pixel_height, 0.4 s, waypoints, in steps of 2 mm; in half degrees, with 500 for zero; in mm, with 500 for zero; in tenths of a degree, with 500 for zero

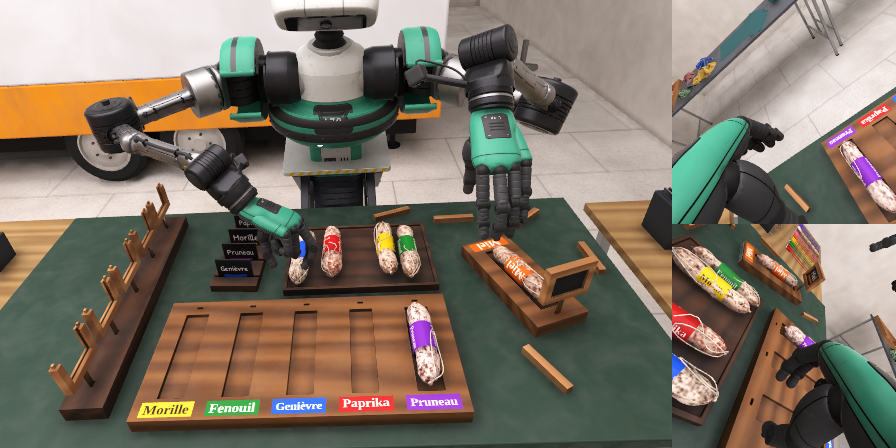R -114 541 660, 6 98 -16, 99 -8 -11, 46, tips 15 16 124, 24 77 125, 6 77 125, -10 40 66, -22 39 59. L 187 376 563, 0 100 -1, 0 1 100, 96, tips 15 12 123, 21 -106 124, 4 -106 125, -13 -107 122, -28 -104 102. Base. Camera 1485, -3 57 82, 100 5 0

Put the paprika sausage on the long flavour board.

R329231452517487499501t500500500i500500500m500500500r500500500l500500500 L479207555500500500500 B500500500
